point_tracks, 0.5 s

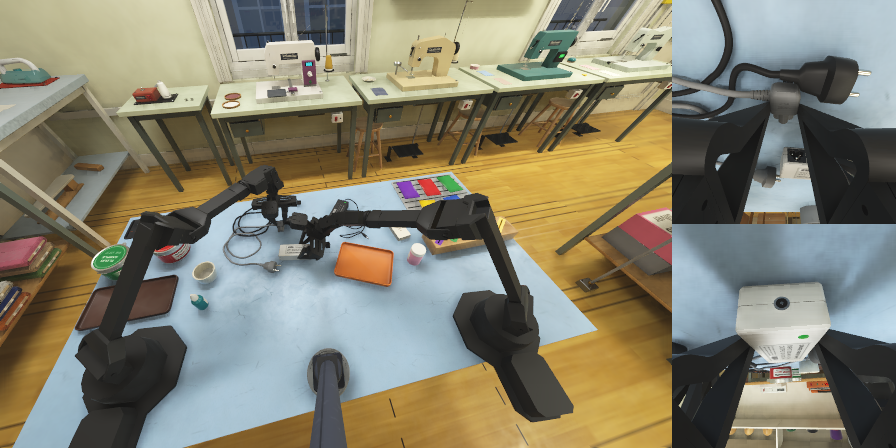R -124 92 770, -67 53 53, 5 74 -67, 48. L -209 -3 833, 3 79 62, 99 -9 7, 25. Camera 665, 0 -65 -76
0: (321.0, 232.1, 0.707)
1: (299.5, 241.9, 0.793)
2: (298.4, 258.1, 0.748)
10: (272.3, 194.3, 0.759)
11: (284.8, 221.7, 0.835)
12: (272.6, 222.7, 0.832)

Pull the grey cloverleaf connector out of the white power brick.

0: (323.6, 231.6, 0.709)
1: (303.2, 239.1, 0.801)
2: (299.5, 253.8, 0.758)
10: (272.3, 194.2, 0.759)
11: (284.2, 221.7, 0.835)
12: (273.2, 222.6, 0.832)
